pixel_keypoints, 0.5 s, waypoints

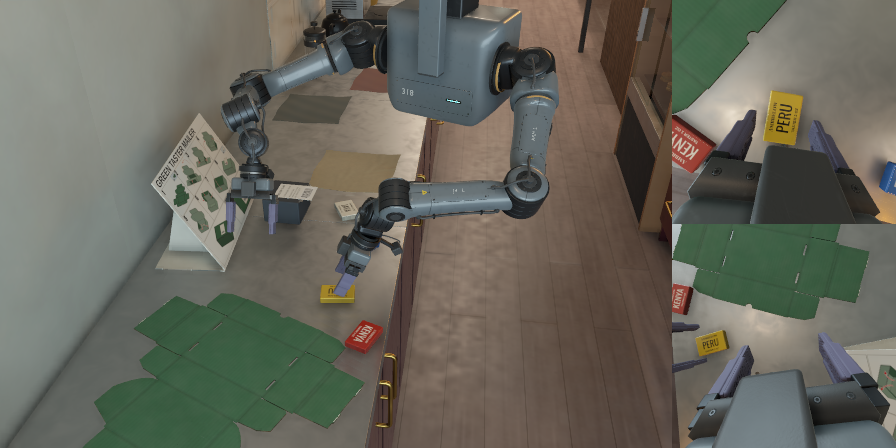R -207 10 1637, -4 100 7, -99 -5 15, 94. L 13 136 1630, -40 75 52, 5 -55 83, 76. Base. Camera 1063, -4 -83 -55

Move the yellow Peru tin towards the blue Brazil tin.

R417432500 L524541510504576510502613510 B500500500
